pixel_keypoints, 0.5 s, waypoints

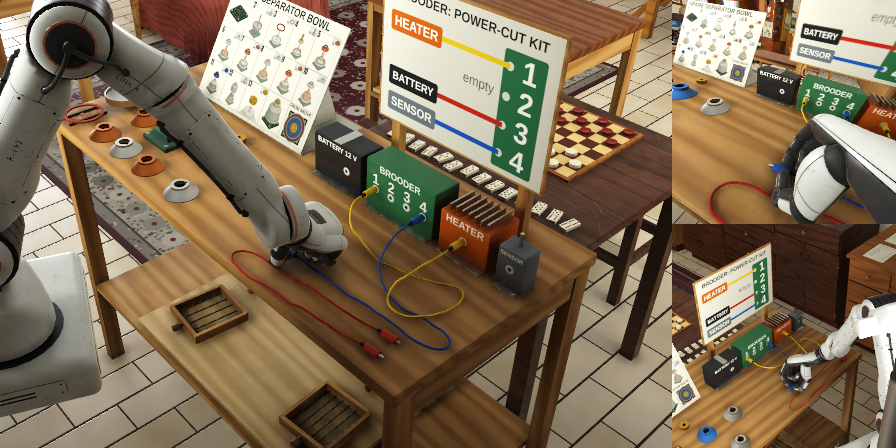R -85 62 1525, -29 57 77, 69 -43 58, 0, tips 25 52 153, 26 79 155, 9 62 100, -14 57 90, -30 56 80. Base. Camera 951, 0 -81 -59

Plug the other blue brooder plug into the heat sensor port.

R482448468458511467468504469t502514494i503487493m500500492r500501492l500502494 B500500500
